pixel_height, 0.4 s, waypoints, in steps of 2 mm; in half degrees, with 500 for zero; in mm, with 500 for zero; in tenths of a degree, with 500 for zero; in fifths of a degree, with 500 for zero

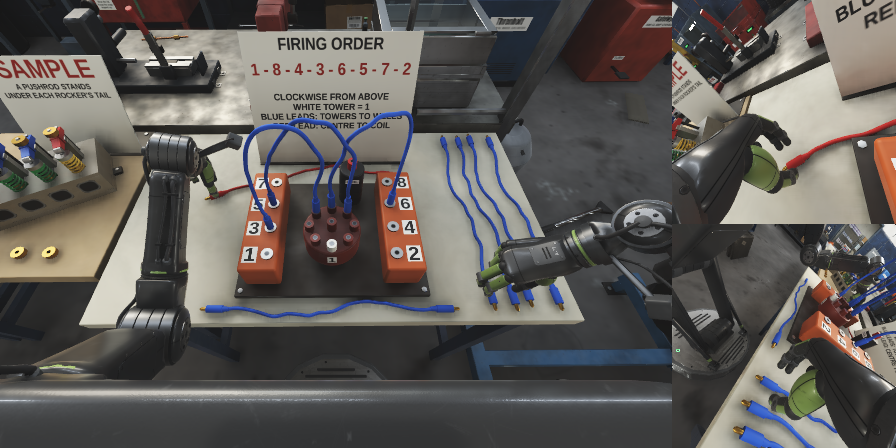R 320 518 187, 1 100 1, -100 1 0, 40, tips 15 19 124, 24 74 125, 6 74 125, -10 40 66, -21 39 59. L -304 526 450, 1 100 0, 46 0 -89, 36, tips 15 -22 125, 24 -72 126, 6 -73 126, -10 -40 66, -21 -39 60. Base. Head 0 57. Camera 1429, 0 84 54, 100 0 0

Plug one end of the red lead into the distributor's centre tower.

Rt500500500i500501500m500500500r500500500l500500500 L215190441500501500483t501492499i499507499m500507499r500500500l500500500 B500500500
